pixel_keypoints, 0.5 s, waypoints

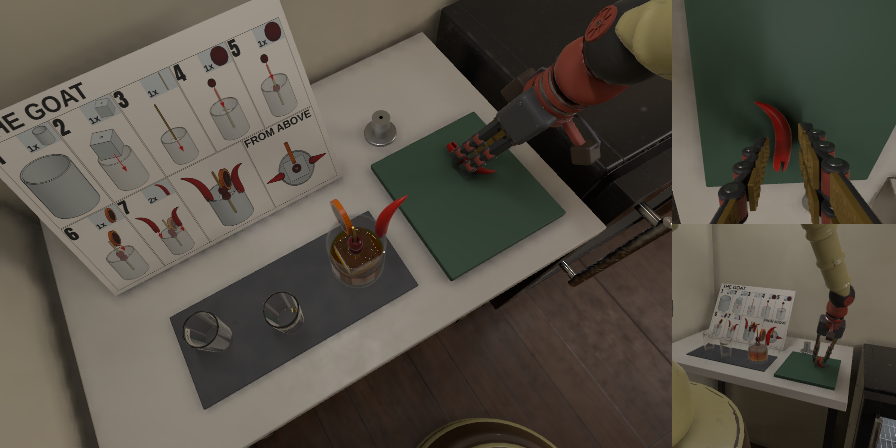R 223 -115 664, -25 24 94, -78 53 -34, 29. Camera 610, -7 -41 -91

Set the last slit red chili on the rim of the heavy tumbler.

R681348519638392511626405521
